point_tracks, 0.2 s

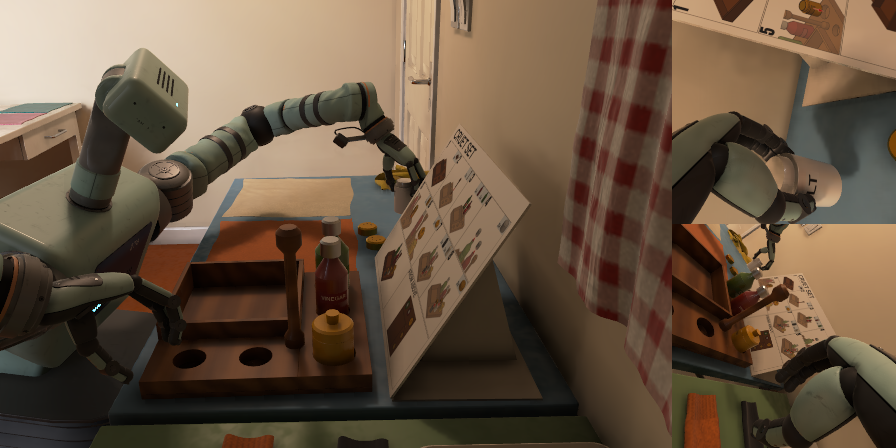R -180 121 545, 42 81 41, 62 -58 52, 40, tips 13 13 104, 18 66 105, 4 65 105. L 141 -72 1191, 15 84 52, -80 -21 57, 36, tips 13 -15 104, 18 -62 105, 3 -63 105. Base. Camera 482, -2 -93 -37
0: (68.0, 251.1, 0.496)
1: (119.2, 374.1, 0.530)
2: (169.5, 329.7, 0.561)
3: (0.013, 0.013, 0.104)
4: (0.018, 0.066, 0.105)
5: (0.004, 0.065, 0.105)
10: (397.7, 134.5, 1.129)
11: (391.5, 185.7, 1.207)
12: (414.8, 190.3, 1.175)
13: (0.013, -0.015, 0.104)
14: (0.018, -0.062, 0.105)
15: (0.003, -0.063, 0.105)
base: (0.000, 0.000, 0.000)

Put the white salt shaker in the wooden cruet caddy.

0: (67.9, 251.2, 0.496)
1: (119.2, 374.1, 0.530)
2: (169.3, 329.7, 0.561)
5: (0.004, 0.066, 0.105)
10: (379.7, 133.5, 1.107)
11: (379.1, 186.3, 1.181)
12: (395.0, 190.2, 1.156)
13: (0.013, -0.031, 0.101)
14: (0.018, -0.052, 0.103)
15: (0.003, -0.057, 0.104)
